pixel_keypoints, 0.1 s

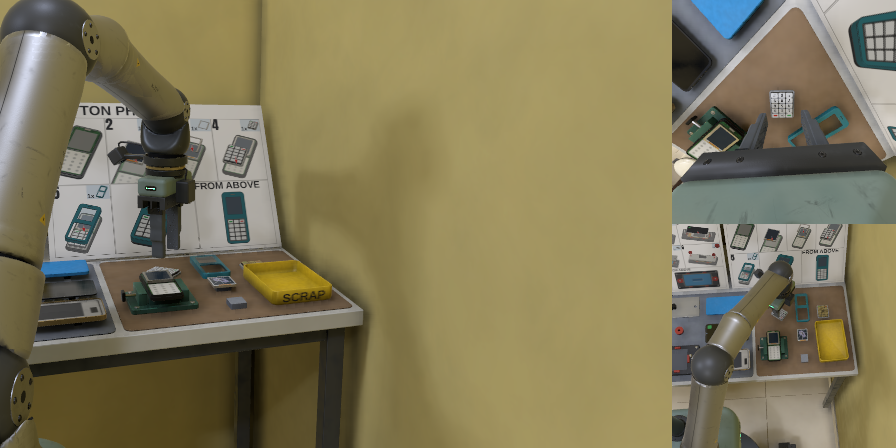R -281 37 1187, -5 97 23, 19 -21 96, 48. Camera 369, 5 -97 -23

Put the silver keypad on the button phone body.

R326433500317547500337532500
